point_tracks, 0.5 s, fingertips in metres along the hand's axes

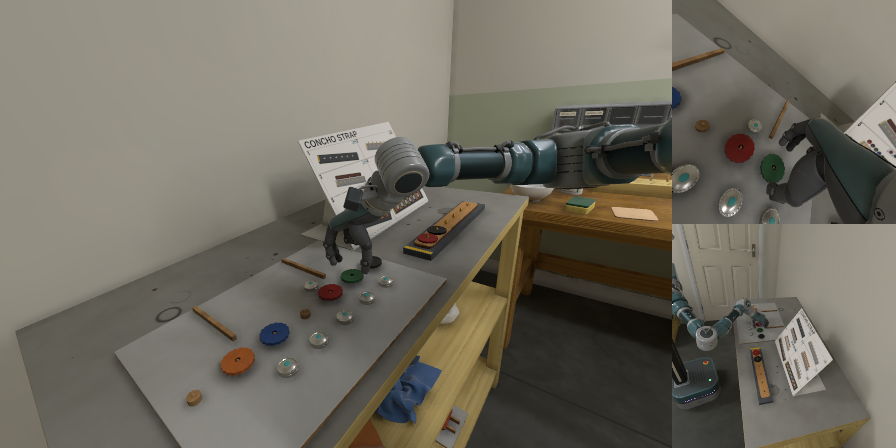R 28 76 613, 8 92 38, -76 -19 62, 56, tips 15 11 124, 24 83 126, 6 82 126, -10 40 66, -21 39 60. Base. Camera 352, -9 -92 -37
0: (345.1, 203.9, 0.568)
1: (364.6, 266.6, 0.589)
2: (334.3, 256.2, 0.637)
3 thumb: (0.015, 0.011, 0.124)
4 index: (0.024, 0.083, 0.126)
5 middle: (0.006, 0.082, 0.126)
6 ring: (-0.010, 0.040, 0.066)
7 little: (-0.021, 0.039, 0.060)
base: (0.000, 0.000, 0.000)

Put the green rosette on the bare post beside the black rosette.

0: (345.3, 205.1, 0.569)
1: (364.7, 267.6, 0.591)
2: (334.5, 257.2, 0.638)
5 middle: (0.006, 0.082, 0.125)
